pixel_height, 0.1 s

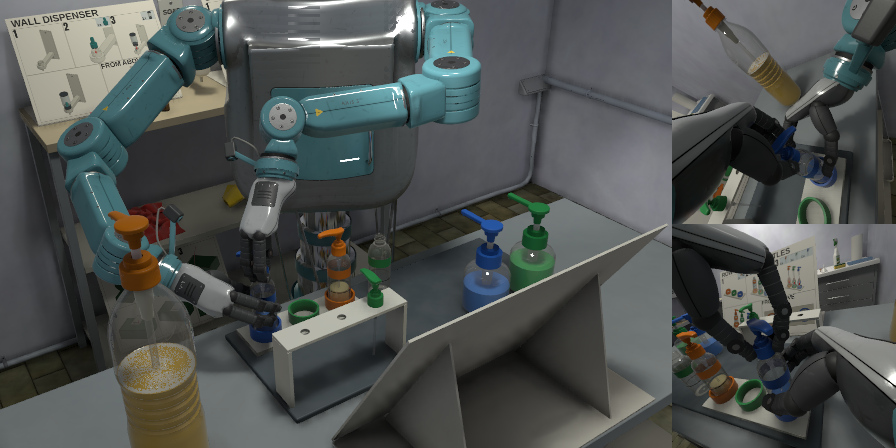R -126 629 902, 70 55 45, 54 -1 -84, 44, tips 15 17 124, 24 76 126, 7 76 125. L -122 570 904, -1 100 0, 17 0 99, 13, tips 14 -32 124, 24 -61 125, 5 -59 125. Base. Camera 707, -1 48 88, 100 2 0

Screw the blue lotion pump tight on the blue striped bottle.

R261302078500500500492t500505500i500494500m500495500 L261268137500468500487t503473489i497516494m500513494 B500500500
